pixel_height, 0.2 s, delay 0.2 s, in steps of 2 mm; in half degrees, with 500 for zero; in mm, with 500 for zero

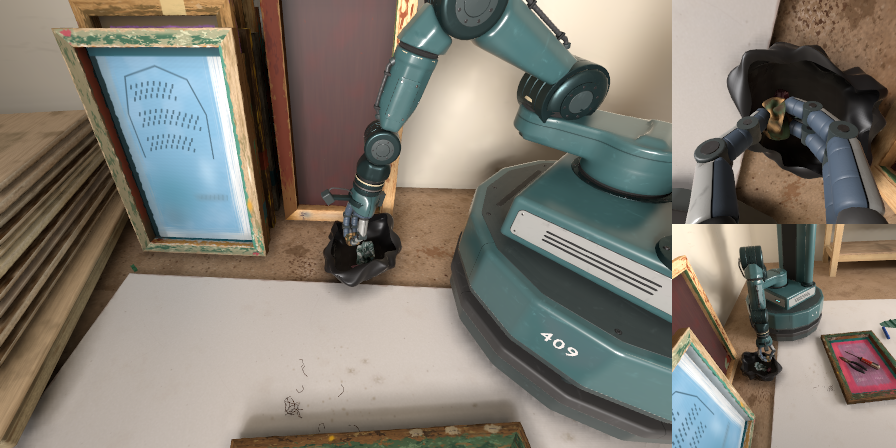R 30 483 507, -22 98 -3, -26 -3 96, 9, tips 0 -17 122, 10 7 124, -10 6 123. Camera 622, -1 66 75, 100 1 0

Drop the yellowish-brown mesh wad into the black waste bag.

R363239047500500499497t500502500i500497499m500499500
